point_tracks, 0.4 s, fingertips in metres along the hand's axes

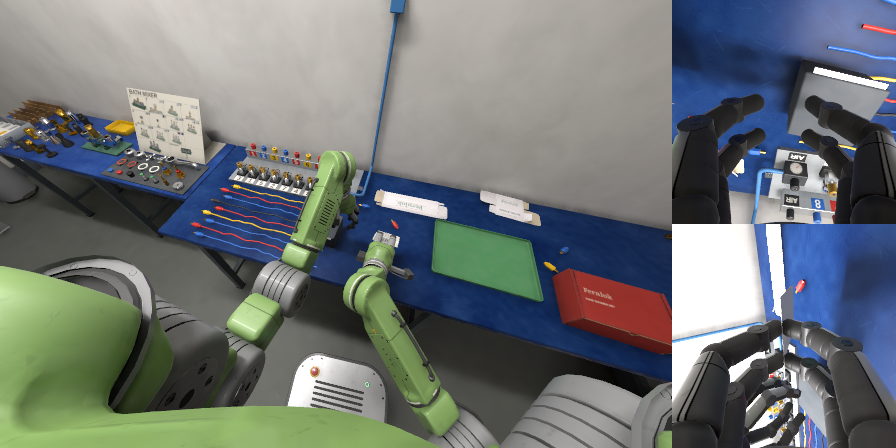R 145 55 673, 33 -35 88, -19 88 42, 0, tips 18 -7 146, 18 5 146, -18 6 146, -18 -6 146. L 19 -9 766, 7 51 86, -99 -10 14, 36, tips 18 26 146, 18 -26 147, -18 -26 147, -18 26 147. Base. Head 11 54. Camera 764, 0 -59 -81
0: (376.6, 261.3, 0.567)
1: (384.3, 238.6, 0.668)
2: (382.4, 244.2, 0.677)
3 thumb: (0.018, -0.007, 0.146)
4 index: (0.018, 0.005, 0.146)
5 middle: (-0.018, 0.006, 0.146)
6 ring: (-0.018, -0.006, 0.146)
10: (338.8, 199.2, 0.663)
11: (332.6, 219.5, 0.770)
12: (348.8, 221.1, 0.762)
13 thumb: (0.018, 0.026, 0.146)
14 index: (0.018, -0.026, 0.147)
15 middle: (-0.018, -0.026, 0.147)
16 ring: (-0.018, 0.026, 0.147)
base: (0.000, 0.000, 0.000)
head: (0.200, 0.940)

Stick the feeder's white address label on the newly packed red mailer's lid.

0: (376.7, 261.4, 0.567)
1: (384.3, 238.6, 0.668)
2: (382.4, 244.2, 0.677)
3 thumb: (0.018, 0.000, 0.142)
4 index: (0.018, -0.006, 0.140)
5 middle: (-0.018, -0.005, 0.141)
6 ring: (-0.018, 0.007, 0.140)
13 thumb: (0.019, 0.027, 0.147)
15 middle: (-0.018, -0.026, 0.146)
base: (-0.001, -0.112, -0.030)
